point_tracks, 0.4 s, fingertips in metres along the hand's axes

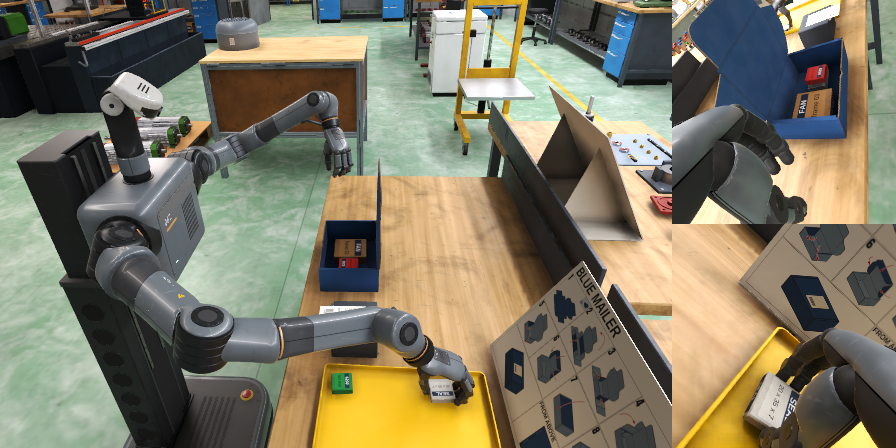R 228 354 966, 4 85 53, 100 -2 -3, 47, tips 16 15 123, 26 79 125, 6 79 125, -15 74 121. L -10 -184 1514, -9 84 54, -54 -49 68, 34, tips 17 -22 124, 26 -72 125, 6 -72 125, -15 -73 121. Base. Camera 843, -4 -85 -53
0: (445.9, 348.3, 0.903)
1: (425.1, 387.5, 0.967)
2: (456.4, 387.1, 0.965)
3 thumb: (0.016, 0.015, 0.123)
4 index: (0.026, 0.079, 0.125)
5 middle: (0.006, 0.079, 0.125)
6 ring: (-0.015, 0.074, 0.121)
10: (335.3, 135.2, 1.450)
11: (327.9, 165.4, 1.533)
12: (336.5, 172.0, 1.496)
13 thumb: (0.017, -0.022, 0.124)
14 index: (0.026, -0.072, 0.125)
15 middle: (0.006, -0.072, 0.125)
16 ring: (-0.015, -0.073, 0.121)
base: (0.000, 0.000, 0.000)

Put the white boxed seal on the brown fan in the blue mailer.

0: (447.7, 333.8, 0.881)
1: (430.0, 374.9, 0.945)
2: (454.8, 374.5, 0.943)
3 thumb: (0.018, 0.030, 0.121)
4 index: (0.025, 0.068, 0.124)
5 middle: (0.006, 0.073, 0.124)
6 ring: (-0.015, 0.072, 0.121)
13 thumb: (0.017, -0.021, 0.124)
15 middle: (0.006, -0.073, 0.125)
